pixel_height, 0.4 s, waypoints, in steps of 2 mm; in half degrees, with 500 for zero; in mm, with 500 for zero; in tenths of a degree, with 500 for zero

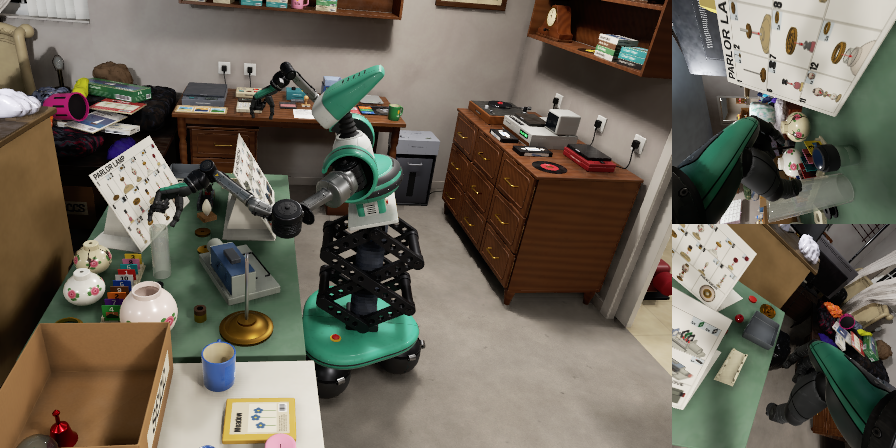R -264 656 2203, 1 100 0, -100 1 3, 40, tips 15 9 124, 15 84 125, 7 44 74, -10 40 66, -22 39 59. L -495 817 1503, -17 71 -69, 99 11 -13, 40, tips 15 -9 125, 15 -84 126, 6 -44 74, -10 -40 66, -22 -39 60. Base. Camera 1701, 4 46 89, 100 -8 0

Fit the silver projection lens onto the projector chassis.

R261115523500500500501i500501500m500500499r500500500l500500500 L159226433473516500501t500499500i500500500m500500501r500500500l501500499 B500500500
